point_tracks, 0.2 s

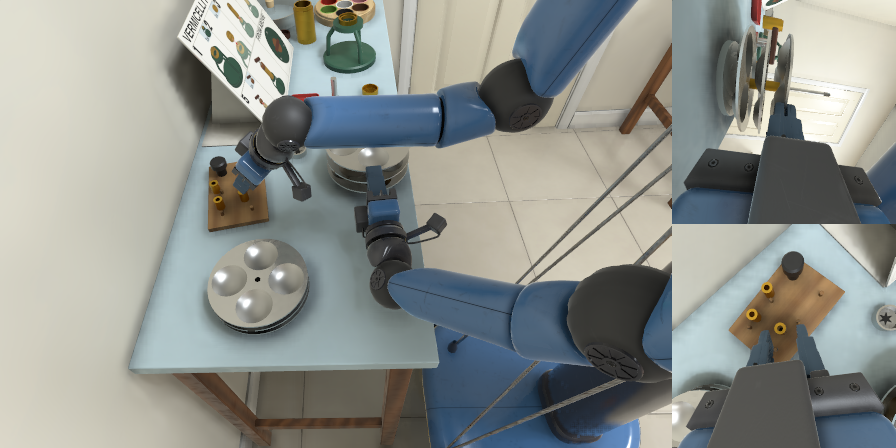R -168 -87 773, -45 26 86, 52 -70 49, 33. L 70 -91 744, -9 -83 56, -5 -55 -83, 3. Base. Camera 1442, -6 -61 -79
0: (266.0, 152.1, 0.671)
1: (238.5, 186.9, 0.761)
2: (255.7, 169.1, 0.786)
10: (383.0, 227.8, 0.678)
11: (373.2, 169.6, 0.735)
12: (372.9, 177.6, 0.754)
base: (0.000, 0.000, 0.000)

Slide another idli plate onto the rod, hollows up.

0: (266.9, 155.2, 0.674)
1: (238.1, 189.9, 0.762)
2: (255.0, 172.1, 0.788)
10: (383.3, 227.8, 0.678)
11: (373.8, 167.0, 0.729)
12: (373.2, 179.6, 0.759)
